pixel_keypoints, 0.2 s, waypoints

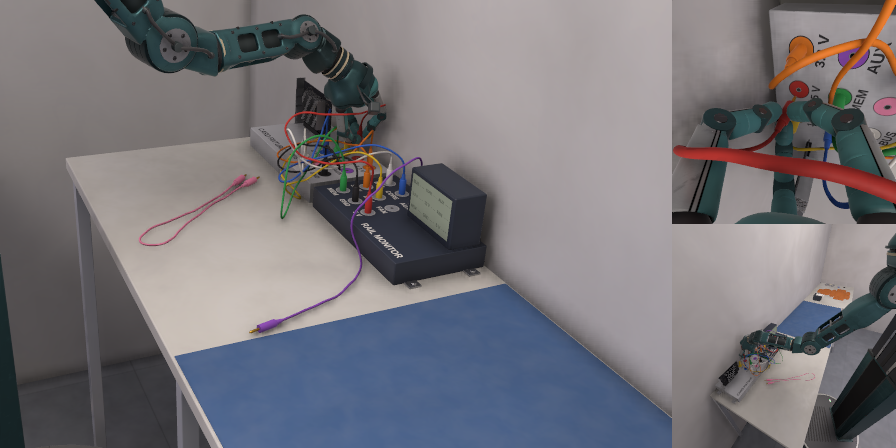R 45 -173 1651, 17 67 72, -98 9 15, 7, tips 0 -11 151, 11 6 150, -10 6 152. Base. Camera 677, 6 -89 -45

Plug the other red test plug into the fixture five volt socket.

R513292501528365501518367501t500508496i491495495m512493493 B500500500
